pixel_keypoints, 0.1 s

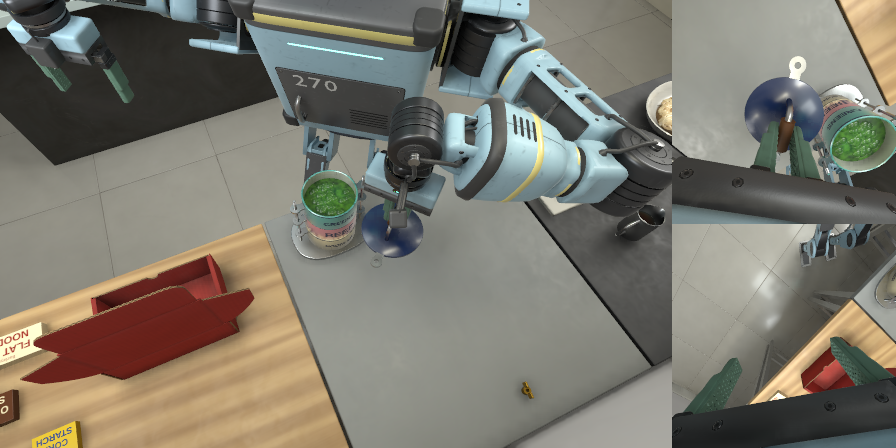R -411 -231 673, 1 48 88, 97 21 -12, 110. L 104 -15 693, 1 48 88, -89 -39 22, 15. Base. Camera 817, -1 -48 -88

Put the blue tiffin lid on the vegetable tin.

R214197500225287500293305500 L538386488528447490537457491 B500500500
